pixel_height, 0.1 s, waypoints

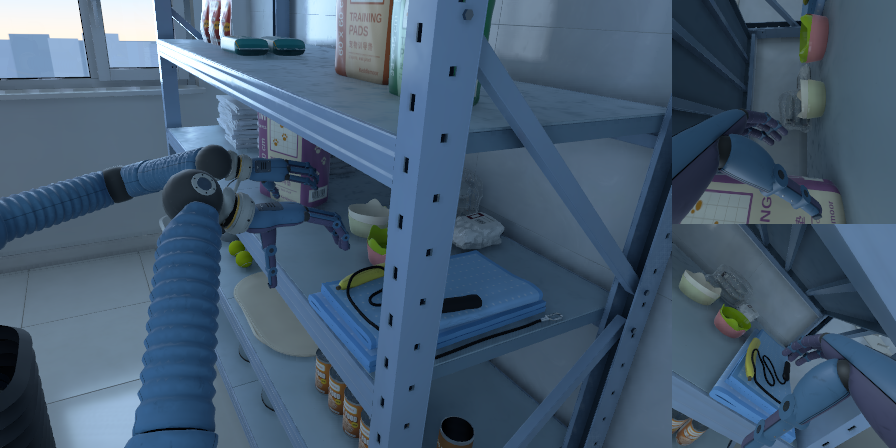R -37 403 753, 42 89 18, 82 -45 35, 116, tips 15 -28 138, 23 111 142, 6 111 142, -11 112 137. L -95 442 1230, 47 60 65, -88 39 28, 104, tips 15 17 142, 23 -102 143, 6 -102 142, -10 -102 138. Camera 532, 2 40 92, 100 -4 0

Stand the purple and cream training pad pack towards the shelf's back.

R305261128500500500500t500501500i500500500m500499500r500499500 L280188082519519509512t501509497i500491500m500491500r500491499
